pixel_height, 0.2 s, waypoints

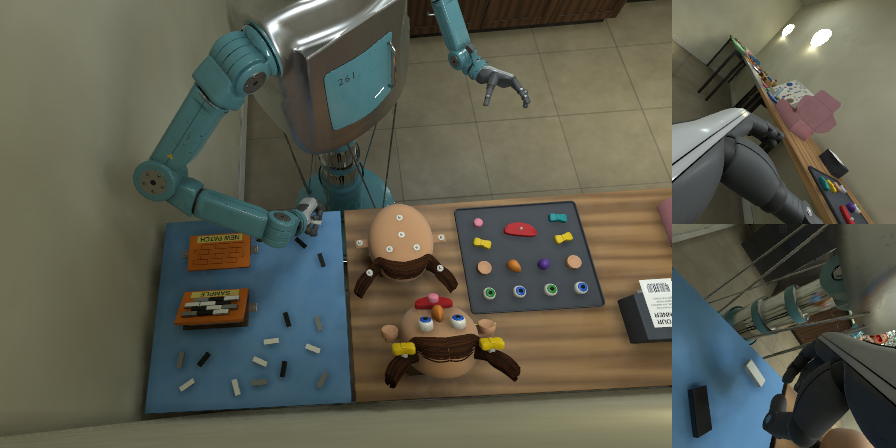R -110 1074 448, 37 93 -8, 20 0 98, 9, tips 18 30 106, 18 64 108, 6 43 75. L 446 1035 808, 0 0 -100, -100 -2 0, 96, tips 15 12 123, 21 -106 124, 4 -106 125. Base. Camera 1114, -5 92 38, 100 6 0

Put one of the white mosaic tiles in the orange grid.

R319221018500501500501t500500500i500500501m500500500 L505101079 B500500500
